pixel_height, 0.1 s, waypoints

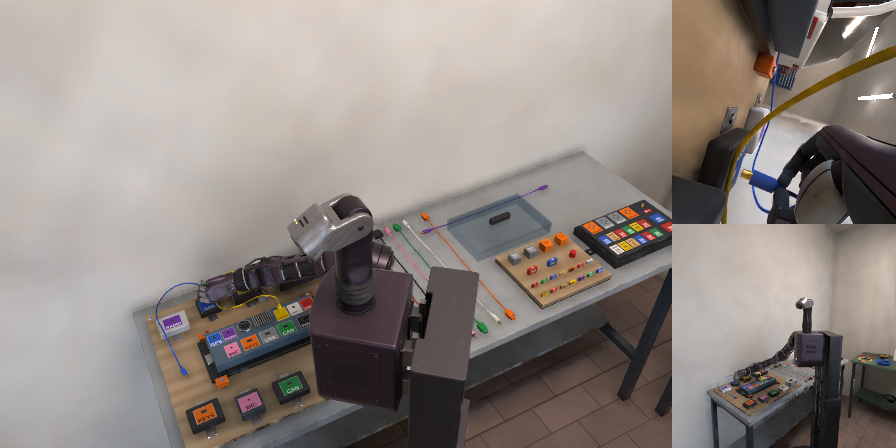R -439 1237 1165, -80 39 46, -56 -18 -81, 0, tips 13 30 91, 16 43 92, 6 38 53, -8 36 47, -18 36 43. Base. Camera 1311, -4 65 75, 100 6 0

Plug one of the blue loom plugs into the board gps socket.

R200291072502500498500t502508496i501494496m500500500r500500499l500500500 B500500500
